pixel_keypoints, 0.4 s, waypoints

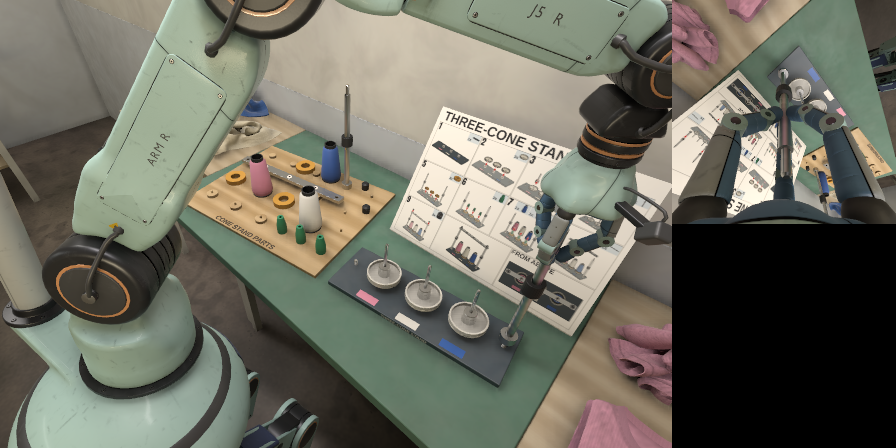R 290 36 501, 1 74 67, -94 -22 26, 7, tips 0 -10 146, 10 6 146, -11 7 146. Base. Camera 1397, -1 -75 -66

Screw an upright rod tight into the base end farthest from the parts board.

R757429496730544495704535498t500519488i475486481m525487482 B500500500
